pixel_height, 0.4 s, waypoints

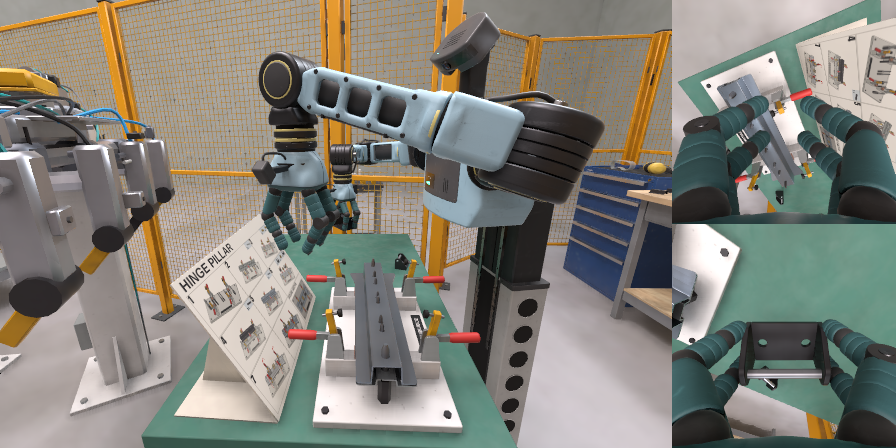R 18 294 982, 0 100 0, -50 0 87, 63, tips 18 -39 130, 19 40 131, -19 40 131, -19 -39 131. L -57 159 449, 0 100 0, -91 0 42, 26, tips 19 22 131, 19 -21 131, -19 -21 131, -19 21 131. Base. Camera 487, -1 29 96, 100 2 0

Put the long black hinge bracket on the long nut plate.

R346228193499415501485t500536489i500448479m500448478r500551479 L300238328500500500501t500500500i500500500m500500500r500500500 B500500500
